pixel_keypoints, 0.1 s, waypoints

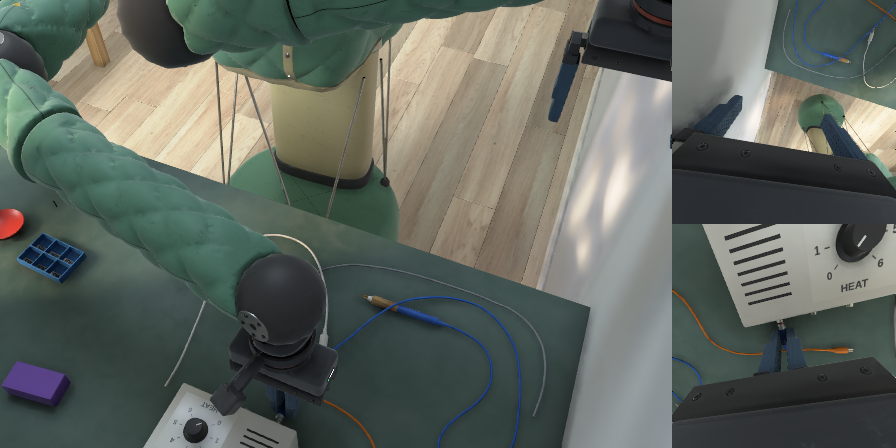R -61 216 777, -4 69 72, -92 -31 25, 10. L 286 -105 656, 0 62 78, -94 -26 21, 110. Camera 779, 0 -63 -78

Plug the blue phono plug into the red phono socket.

R444689496454775498440765495 L825191500714324500844367500
